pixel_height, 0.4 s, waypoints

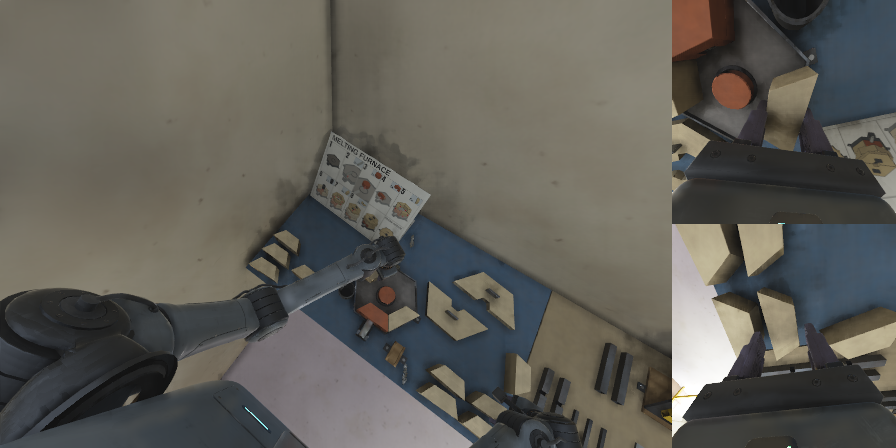R 468 883 -183, 0 100 0, 55 0 84, 57. L 146 879 222, 0 100 0, -41 0 91, 45. Base. Camera 973, 0 91 41, 100 0 0

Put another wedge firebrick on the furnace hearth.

R493408061 L376271083500500500488
